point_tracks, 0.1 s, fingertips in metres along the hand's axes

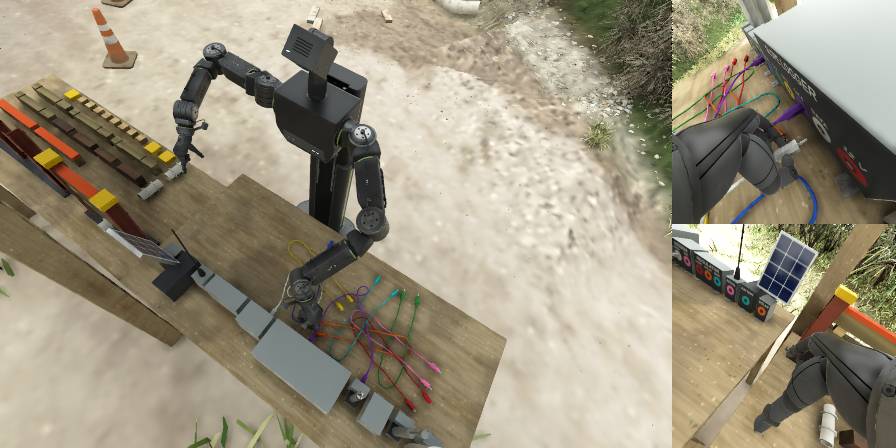R -570 -240 1278, 14 62 77, -48 73 -50, 61, tips 13 -11 103, 13 89 104, 5 37 63, -8 34 56, -18 32 50. L -106 352 1124, -37 60 71, -80 -60 10, 3, tips 15 -28 90, 15 -49 92, 5 -38 52, -8 -35 47, -18 -35 43. Base. Camera 1182, 9 -52 -85
0: (176.5, 138.0, 1.185)
1: (199.2, 156.5, 1.298)
2: (185.1, 169.3, 1.258)
3 thumb: (0.013, -0.011, 0.103)
4 index: (0.013, 0.089, 0.104)
5 middle: (0.005, 0.037, 0.063)
6 ring: (-0.008, 0.034, 0.056)
7 little: (-0.018, 0.032, 0.050)
10: (315.7, 309.5, 1.039)
11: (302.1, 321.3, 1.125)
12: (307.3, 325.5, 1.123)
13 thumb: (0.015, -0.028, 0.090)
14 index: (0.015, -0.049, 0.092)
15 middle: (0.005, -0.038, 0.052)
16 ring: (-0.008, -0.035, 0.047)
17 little: (-0.018, -0.035, 0.043)
base: (0.000, 0.000, 0.000)

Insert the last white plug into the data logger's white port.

0: (176.4, 138.0, 1.185)
1: (199.1, 156.5, 1.298)
2: (185.1, 169.3, 1.258)
3 thumb: (0.013, -0.010, 0.103)
6 ring: (-0.009, 0.033, 0.055)
7 little: (-0.017, 0.032, 0.050)
10: (314.5, 311.3, 1.035)
11: (301.0, 323.8, 1.120)
12: (305.5, 327.4, 1.118)
13 thumb: (0.017, -0.049, 0.076)
14 index: (0.020, -0.028, 0.076)
